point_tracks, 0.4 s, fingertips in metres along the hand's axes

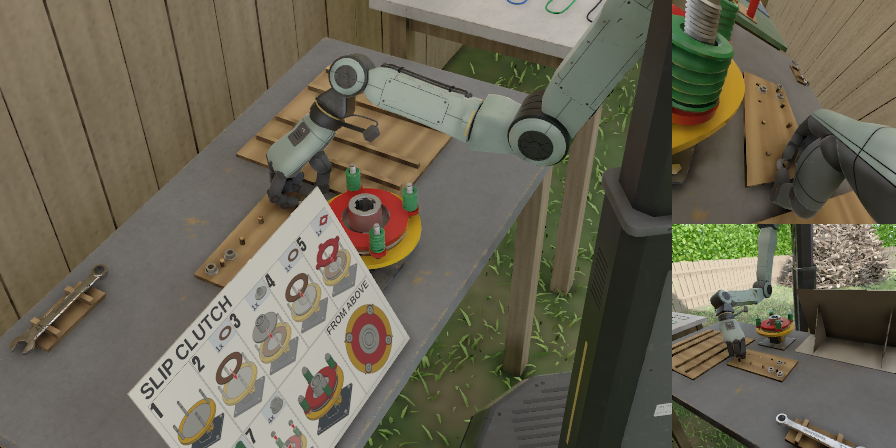R -66 -41 1705, 4 73 69, -91 31 -27, 6, tips 22 37 130, 24 72 131, 8 52 89, -13 48 79. Base. Camera 1149, -6 -72 -69
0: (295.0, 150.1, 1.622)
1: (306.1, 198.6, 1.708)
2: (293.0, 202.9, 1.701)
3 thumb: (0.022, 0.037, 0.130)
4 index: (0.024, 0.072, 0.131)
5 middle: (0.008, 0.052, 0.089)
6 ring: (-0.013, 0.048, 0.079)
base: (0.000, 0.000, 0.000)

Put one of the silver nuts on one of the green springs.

0: (295.1, 150.3, 1.624)
1: (304.6, 199.6, 1.708)
2: (294.6, 202.8, 1.703)
3 thumb: (0.023, 0.040, 0.127)
4 index: (0.025, 0.068, 0.129)
5 middle: (0.008, 0.052, 0.084)
6 ring: (-0.013, 0.048, 0.075)
